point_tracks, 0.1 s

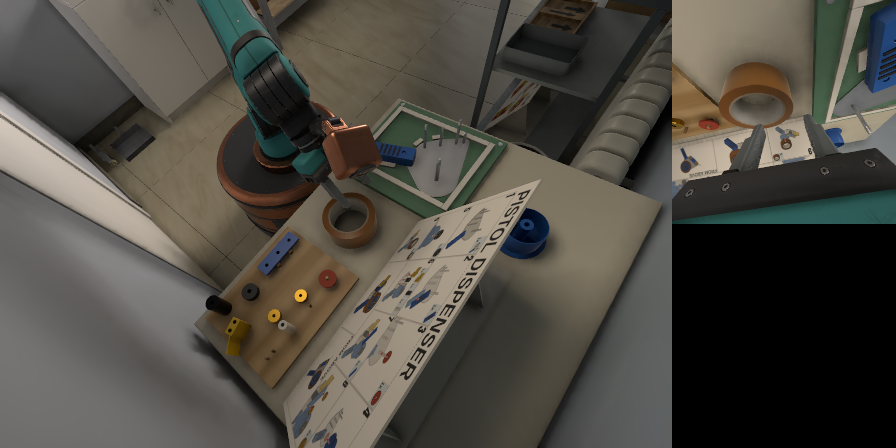R 35 -66 621, 57 65 50, 63 -74 24, 54. Camera 605, -19 -46 -87
0: (315.6, 140.8, 0.561)
1: (341.3, 202.9, 0.612)
2: (364.6, 175.6, 0.630)

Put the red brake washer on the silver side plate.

0: (298.3, 167.8, 0.542)
1: (319.9, 232.0, 0.593)
2: (349.1, 206.4, 0.606)
